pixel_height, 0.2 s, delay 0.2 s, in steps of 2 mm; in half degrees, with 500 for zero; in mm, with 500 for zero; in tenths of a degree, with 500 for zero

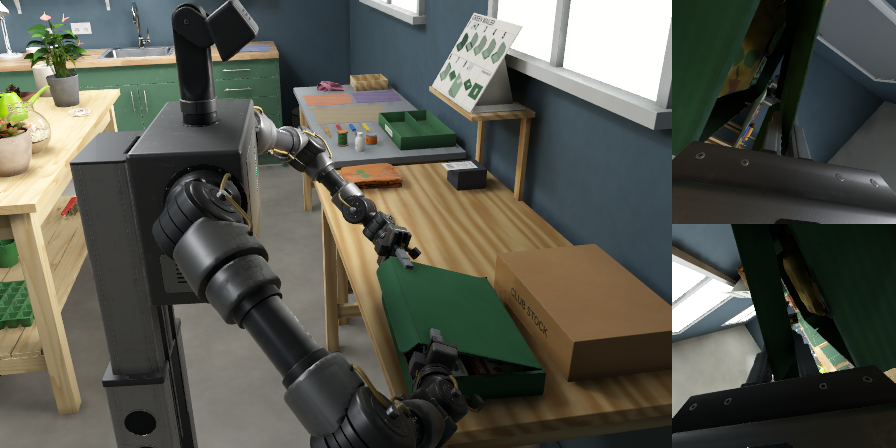R 172 725 1041, 9 6 99, -31 95 -3, 28. L 151 716 1332, 24 6 -97, 31 -95 2, 8. Base. Camera 1658, -1 41 91, 100 2 0

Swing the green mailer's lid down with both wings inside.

R430344463500500496499 L405270467500500496498 B500500500
